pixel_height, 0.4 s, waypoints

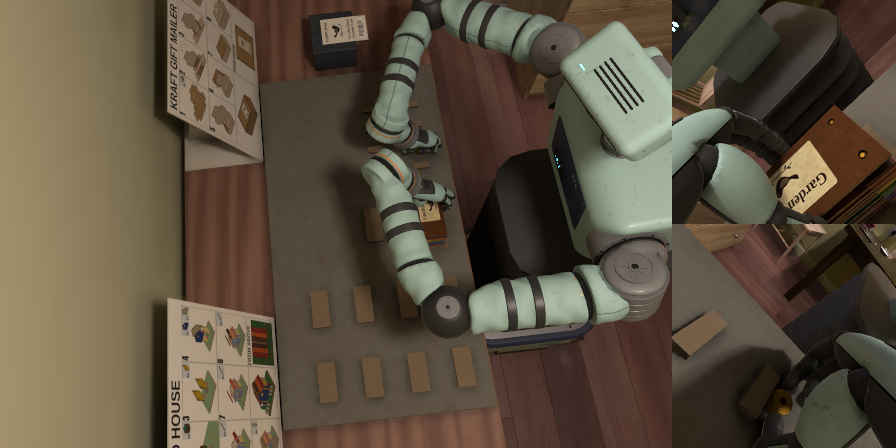R 143 1236 648, -6 100 -1, 99 6 10, 14, tips 14 21 90, 14 58 92, 6 37 62. L 147 1166 475, 2 100 -2, -99 1 -13, 56, tips 13 -5 104, 18 -73 105, 3 -74 105. Base. Camera 1248, -4 93 35, 100 5 0

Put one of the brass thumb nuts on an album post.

R419152011500500500501t500500500i500500500m500500499 L428207081500500500485t500491500i500506500m500502500 B500500500
